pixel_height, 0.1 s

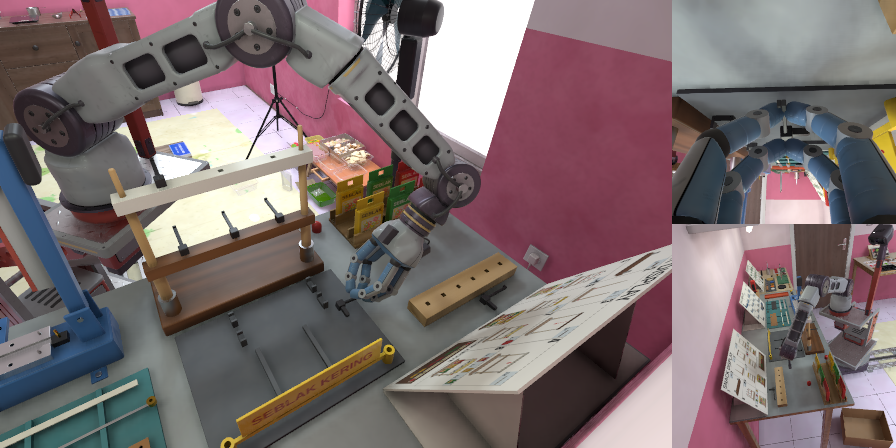R 50 524 440, -58 74 -32, 50 2 -87, 0, tips 18 -7 147, 18 8 147, -18 7 146, -18 -5 146. Base. Camera 572, 1 64 77, 100 -1 0

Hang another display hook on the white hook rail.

R356270098504486508500t500504499i500494498m500497499r500503499 B500500500
